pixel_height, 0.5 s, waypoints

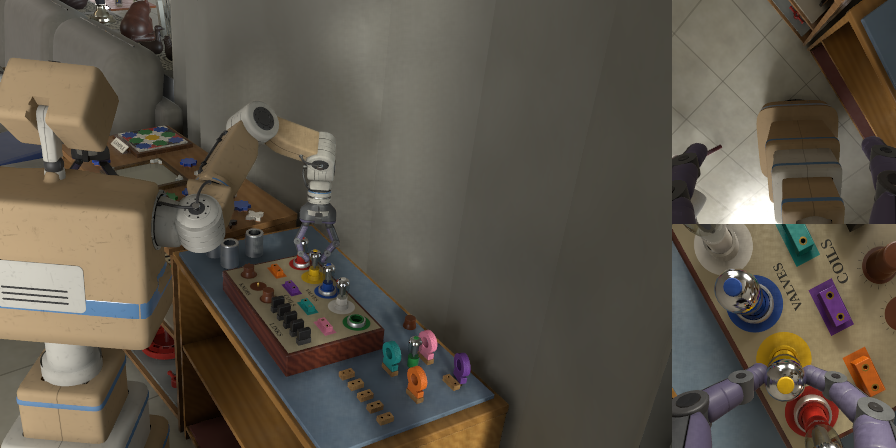R 5 947 1646, -1 98 -20, -100 0 2, 25, tips 0 -21 144, 0 22 145. L -561 824 1692, 0 100 0, 100 0 -5, 126, tips 0 75 146, 0 -74 147. Base. Camera 1079, 3 46 89, 100 -6 0

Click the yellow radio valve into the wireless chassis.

R317244171502509500527t500486501i500512501 L094193255 B500500500
